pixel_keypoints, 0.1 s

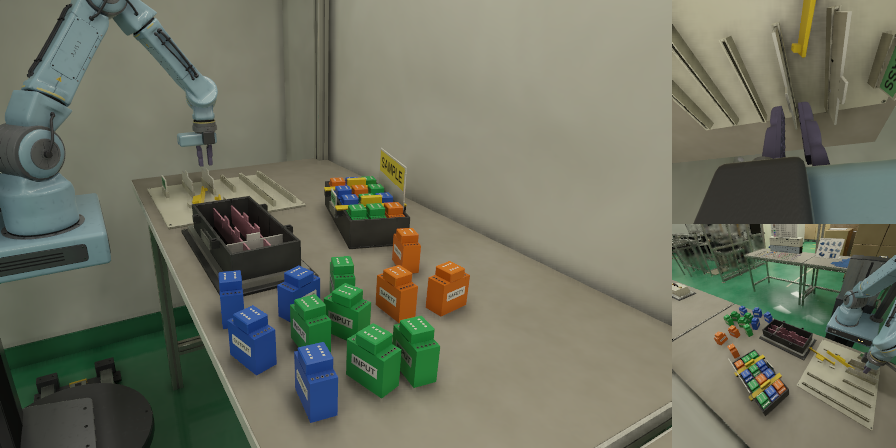R -380 -186 1396, -1 93 38, -88 17 -44, 15. Base. Camera 441, 1 -93 -38

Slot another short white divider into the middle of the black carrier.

R368352504378411503366413503
